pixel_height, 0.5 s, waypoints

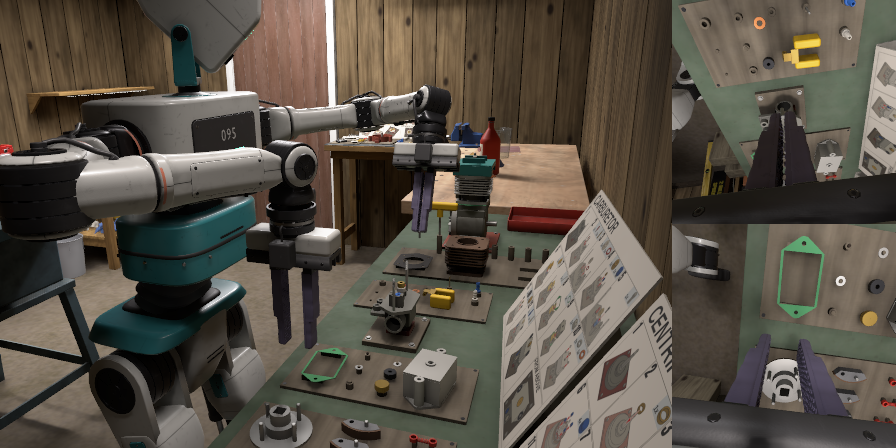R -69 384 732, -1 100 0, 93 0 -36, 31. L 158 313 1045, -15 91 -39, 93 0 -36, 4. Base. Camera 480, -1 28 96, 100 3 0

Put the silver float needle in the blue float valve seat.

R297335096500500500500 L399250160500500500496 B500500500
